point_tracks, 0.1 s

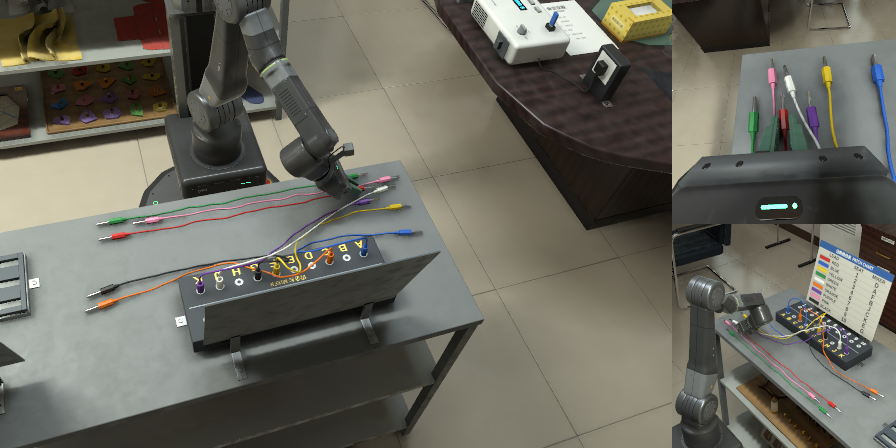R 49 -94 1612, 59 27 76, 33 78 -53, 14. Base. Camera 1232, 12 -60 -79
0: (325.9, 171.1, 1.521)
1: (351.7, 181.8, 1.621)
2: (356.2, 191.6, 1.603)
base: (0.000, 0.000, 0.000)

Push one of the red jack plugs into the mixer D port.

0: (326.2, 169.2, 1.514)
1: (352.8, 182.2, 1.611)
2: (355.5, 188.0, 1.600)
